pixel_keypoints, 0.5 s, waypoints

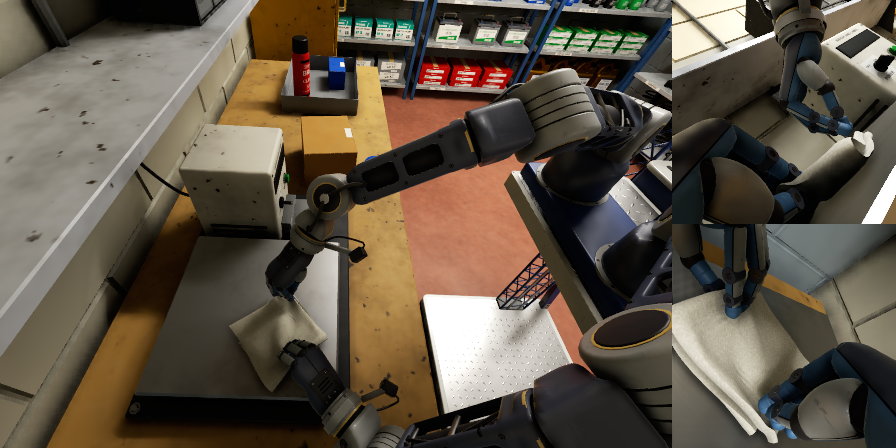R -88 134 577, -6 66 75, -76 46 -47, 0, tips 12 43 102, 18 42 105, 3 40 105, -10 42 102. L -72 212 518, -60 -6 80, 37 86 35, 0, tips 12 -30 103, 18 -39 105, 3 -38 105, -11 -39 102. Camera 618, 5 -66 -75

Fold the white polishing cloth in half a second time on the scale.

R440534527449585522440594522t499495500i501500500m500502500r500500500 L498731501t507465478i496524485m502512493r500499500
